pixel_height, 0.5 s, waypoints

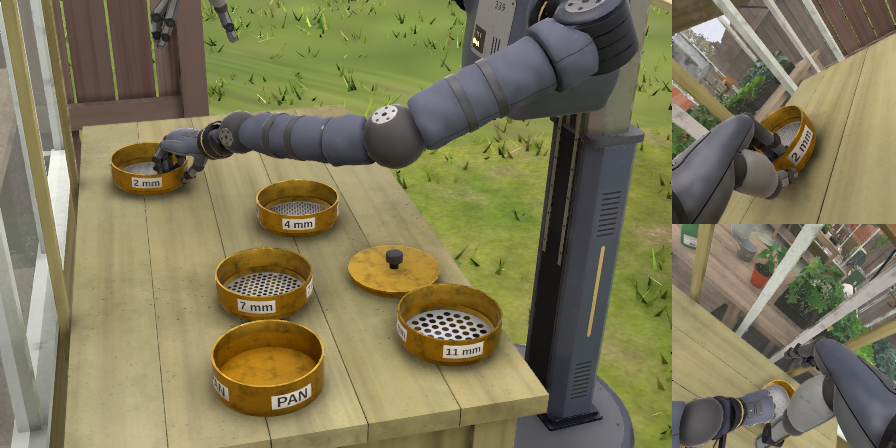R -229 397 1407, 0 100 0, -95 0 -31, 96, tips 15 -12 123, 21 106 124, 4 106 125, -13 107 122, -28 104 102. L -294 681 1491, -34 91 26, 72 42 -55, 1, tips 16 -36 124, 22 -53 126, 4 -51 124, -13 -50 123, -28 -59 109. Base. Camera 708, 0 47 88, 100 0 0

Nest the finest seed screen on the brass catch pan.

R196037311 L183162060500496499499t500484495i499510497r501504498l501502500 B500500500
